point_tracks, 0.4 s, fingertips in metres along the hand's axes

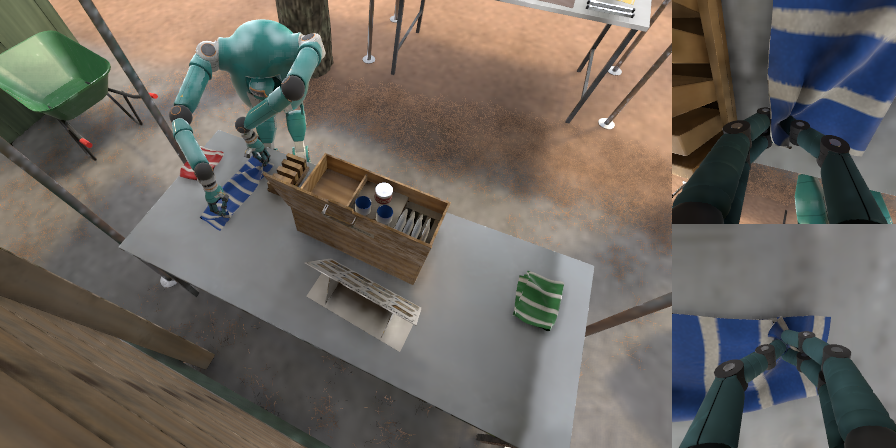R -516 -57 1592, 8 66 75, -44 70 -57, 0, tips 0 -6 145, 12 5 146, -12 4 147. L -353 -305 1728, 23 56 80, -87 -25 43, 0, tips 0 4 145, 12 -2 147, -12 -2 145. Base. Camera 1382, -3 -49 -87
0: (212.4, 191.2, 1.503)
1: (222.8, 208.9, 1.598)
2: (220.1, 211.9, 1.587)
3 thumb: (0.000, -0.006, 0.145)
4 index: (0.012, 0.005, 0.146)
5 middle: (-0.012, 0.004, 0.147)
10: (253.3, 143.3, 1.632)
11: (261.9, 160.9, 1.732)
12: (265.1, 161.6, 1.724)
13 thumb: (0.000, 0.004, 0.145)
14 index: (0.012, -0.002, 0.147)
15 middle: (-0.012, -0.002, 0.145)
base: (0.000, 0.000, 0.000)

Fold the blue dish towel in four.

0: (212.3, 191.1, 1.503)
1: (225.1, 206.3, 1.608)
2: (217.6, 214.4, 1.577)
3 thumb: (0.000, -0.026, 0.145)
4 index: (0.012, 0.025, 0.146)
5 middle: (-0.012, 0.025, 0.146)
10: (253.3, 143.3, 1.633)
11: (258.9, 160.3, 1.741)
12: (268.1, 162.2, 1.716)
13 thumb: (0.000, 0.028, 0.145)
14 index: (0.012, -0.027, 0.146)
15 middle: (-0.012, -0.026, 0.146)
